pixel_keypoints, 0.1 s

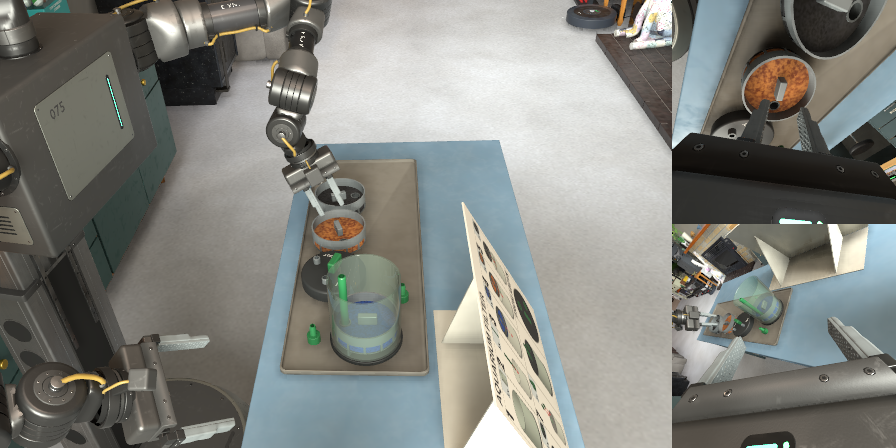R -167 211 836, 75 5 67, 37 80 -47, 110. L -14 -43 1380, 42 76 50, 88 -48 0, 38. Camera 901, -6 -79 -60

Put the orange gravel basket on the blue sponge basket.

R288752500362670500389803500 L480409500508469506484484503
